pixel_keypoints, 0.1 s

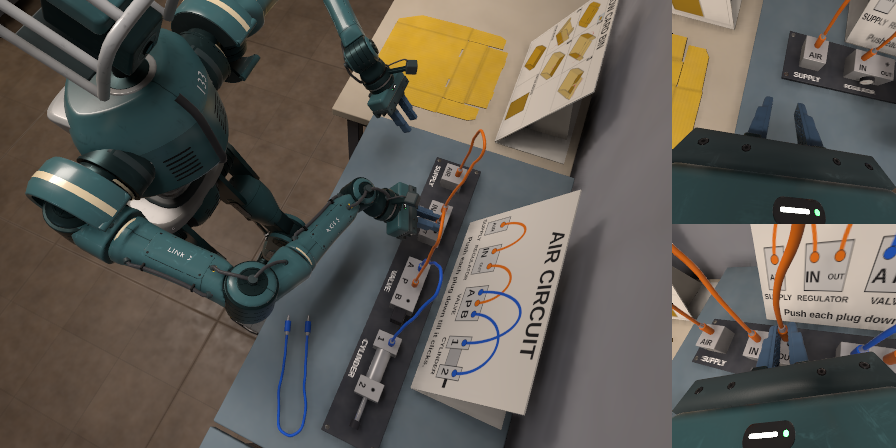R 224 -3 974, 87 26 43, -7 90 -42, 13. L 179 -253 1075, 59 56 57, -42 83 -37, 32. Base. Camera 1836, -5 -44 -90

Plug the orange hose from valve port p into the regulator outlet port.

R555477508598493504599504510 L545292500
